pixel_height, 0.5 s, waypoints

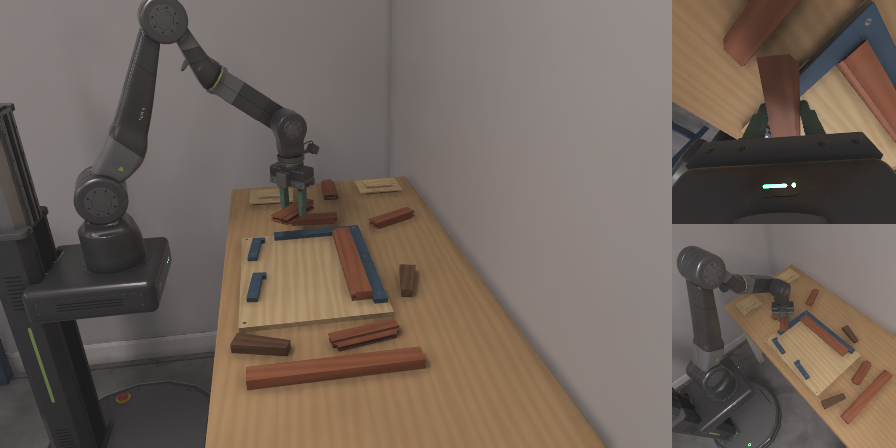R -129 568 1308, -1 100 0, 83 1 -55, 44. Base. Camera 655, -1 43 91, 100 3 0

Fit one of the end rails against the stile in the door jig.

R304222074499583499485 B500500500
